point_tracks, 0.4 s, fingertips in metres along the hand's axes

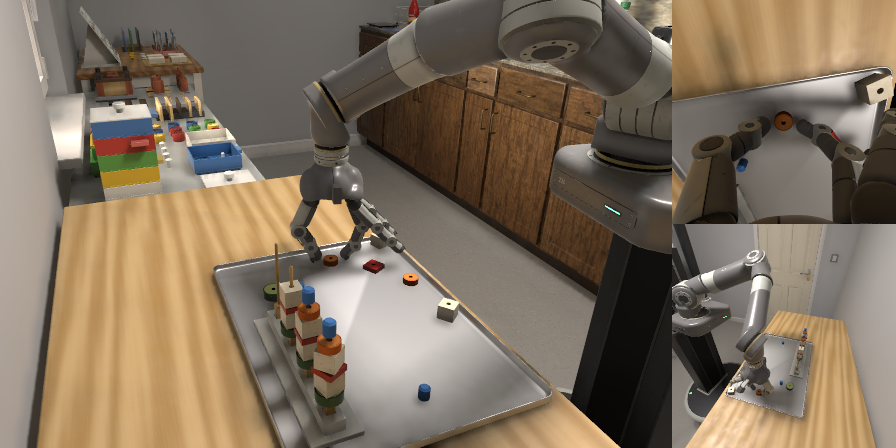R -9 48 1015, -1 90 44, 98 -7 16, 34, tips 0 -30 176, 30 124 157, 0 27 178, -30 123 159. Base. Camera 519, 1 -90 -44
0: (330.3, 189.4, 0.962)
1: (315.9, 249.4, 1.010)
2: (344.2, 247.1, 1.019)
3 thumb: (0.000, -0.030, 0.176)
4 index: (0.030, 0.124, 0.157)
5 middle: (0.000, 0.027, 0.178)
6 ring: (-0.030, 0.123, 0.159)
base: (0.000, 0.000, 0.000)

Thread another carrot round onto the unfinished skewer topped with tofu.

0: (330.4, 193.4, 0.966)
1: (322.5, 252.5, 1.016)
2: (337.7, 251.3, 1.021)
3 thumb: (0.000, -0.022, 0.176)
4 index: (0.030, 0.125, 0.157)
5 middle: (0.000, 0.019, 0.178)
6 ring: (-0.030, 0.125, 0.157)
